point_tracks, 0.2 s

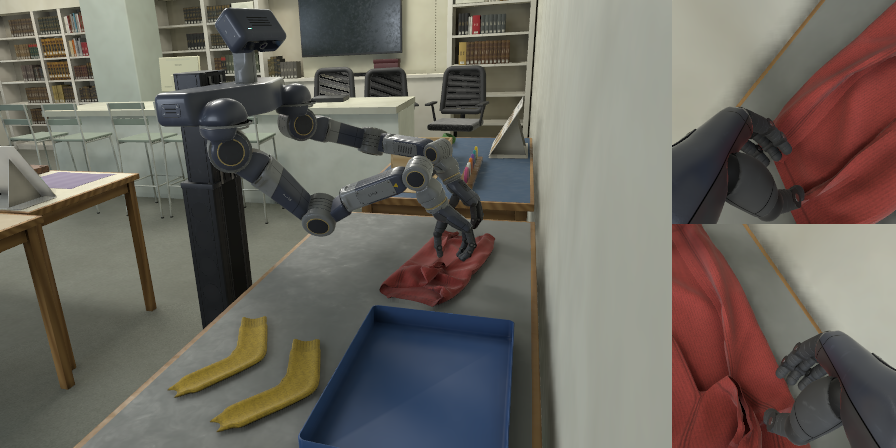R 294 74 1350, -7 95 32, 100 4 9, 36, tips 15 21 124, 21 72 125, 4 72 125, -13 72 122, -28 74 109. L 384 3 1609, -5 92 39, -81 -27 52, 36, tips 15 -21 124, 21 -72 125, 4 -72 126, -13 -72 122, -28 -74 109. Base. Camera 599, -5 -94 -32
0: (456.1, 207.2, 1.312)
1: (438.8, 251.4, 1.347)
2: (460.1, 252.3, 1.352)
3: (0.015, 0.021, 0.124)
4: (0.021, 0.072, 0.125)
5: (0.004, 0.072, 0.125)
6: (-0.013, 0.072, 0.122)
7: (-0.028, 0.074, 0.109)
10: (466.1, 186.9, 1.562)
11: (451.9, 221.5, 1.624)
12: (469.1, 226.4, 1.594)
13: (0.015, -0.021, 0.124)
14: (0.021, -0.072, 0.125)
15: (0.004, -0.072, 0.126)
16: (-0.013, -0.072, 0.122)
17: (-0.028, -0.074, 0.109)
base: (0.000, 0.000, 0.000)

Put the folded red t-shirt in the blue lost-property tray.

0: (454.3, 197.1, 1.299)
1: (438.7, 243.0, 1.330)
2: (459.4, 242.5, 1.341)
5: (0.004, 0.073, 0.125)
6: (-0.012, 0.073, 0.122)
7: (-0.028, 0.075, 0.109)
10: (466.4, 178.5, 1.546)
11: (453.7, 214.0, 1.609)
12: (470.3, 218.9, 1.574)
15: (0.004, -0.072, 0.125)
17: (-0.028, -0.075, 0.109)
